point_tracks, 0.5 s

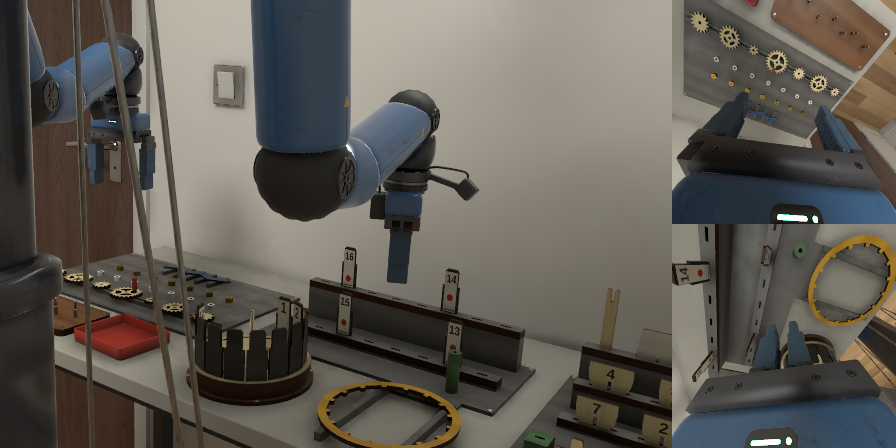R 89 70 1041, -6 97 22, -9 22 -97, 16. L -392 -81 1313, -6 97 22, -95 -12 29, 94. Base. Camera 455, 6 -97 -22
0: (403.5, 189.5, 1.014)
1: (396.6, 267.6, 1.058)
2: (396.4, 274.6, 1.024)
10: (119.8, 112.7, 1.286)
11: (93.8, 175.8, 1.329)
12: (147.8, 182.1, 1.296)
base: (0.000, 0.000, 0.000)

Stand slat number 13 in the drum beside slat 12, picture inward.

0: (462.2, 224.4, 1.030)
1: (459.0, 300.8, 1.071)
2: (449.5, 307.0, 1.041)
10: (120.0, 112.7, 1.287)
11: (94.0, 175.8, 1.329)
12: (148.0, 182.1, 1.296)
